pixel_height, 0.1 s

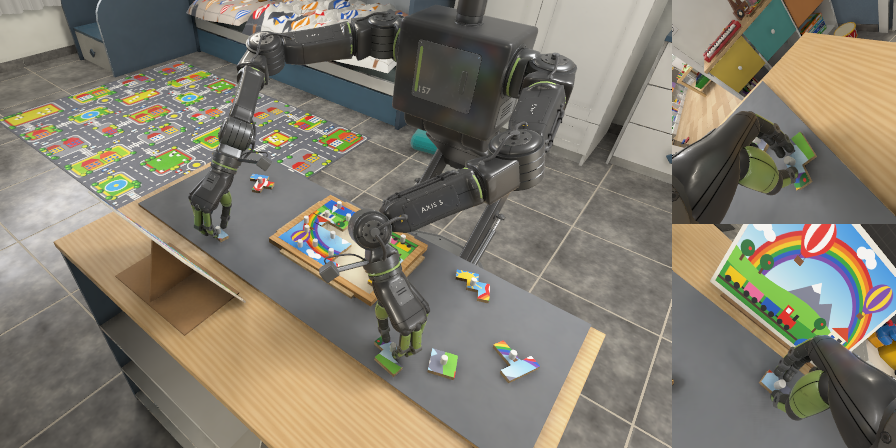R -259 698 799, 0 100 0, -58 0 -81, 18, tips 15 31 124, 24 64 125, 6 64 125, -10 40 66, -22 39 60. L 122 693 483, 0 100 0, -62 0 79, 19, tips 15 -30 125, 24 -63 126, 7 -64 126, -9 -41 66, -21 -39 60. Base. Camera 732, 2 65 76, 100 -3 0

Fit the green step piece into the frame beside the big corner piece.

R217227033500500500499t500500500i500500500m500501500r500500500l500500500 L392344034500500500501t500500500i500500500m500500500r500500500l500500500 B500500500
